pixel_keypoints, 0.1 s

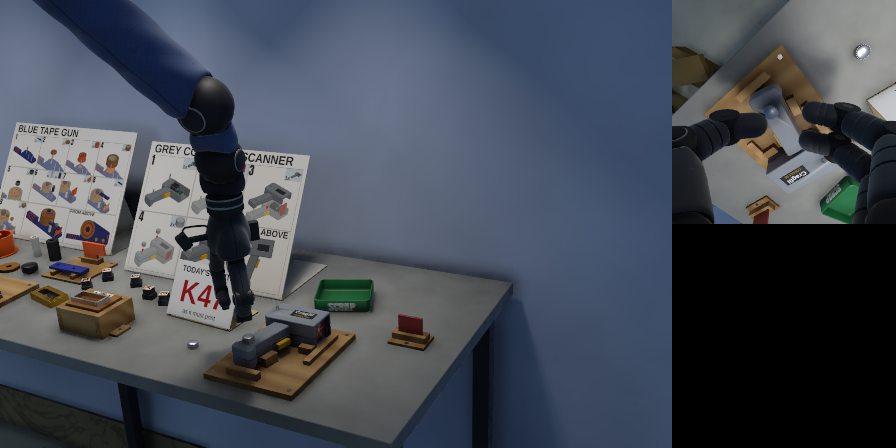R -165 146 1345, 6 94 34, -33 -30 89, 30, tips 0 -27 159, 15 26 160, -15 26 160. Camera 1520, -5 -94 -34

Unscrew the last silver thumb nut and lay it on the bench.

R403548496409656497411638495t500500500i500500500m500500500
